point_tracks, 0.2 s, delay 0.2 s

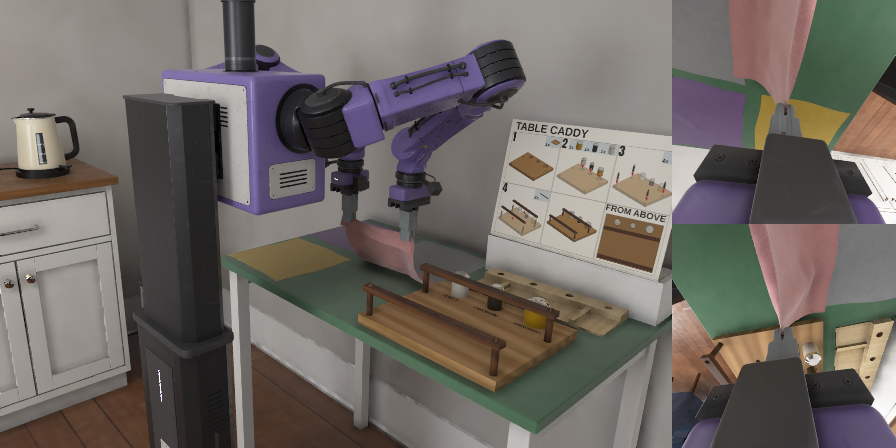R 170 26 1358, -1 96 29, 75 -19 63, 2. L 35 -19 1500, -1 96 29, -74 19 -65, 2. Base. Camera 567, 1 -96 -29
0: (409.1, 184.6, 1.322)
1: (403.5, 234.8, 1.351)
2: (409.8, 233.0, 1.365)
10: (349.2, 170.9, 1.464)
11: (345.5, 216.6, 1.492)
12: (351.6, 215.1, 1.507)
base: (0.000, 0.000, 0.000)

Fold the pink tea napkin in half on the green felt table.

0: (397.1, 199.2, 1.306)
1: (391.5, 249.8, 1.334)
2: (398.3, 247.7, 1.348)
10: (337.6, 183.6, 1.447)
11: (333.8, 229.7, 1.475)
12: (340.3, 228.0, 1.489)
base: (0.000, 0.000, -0.001)
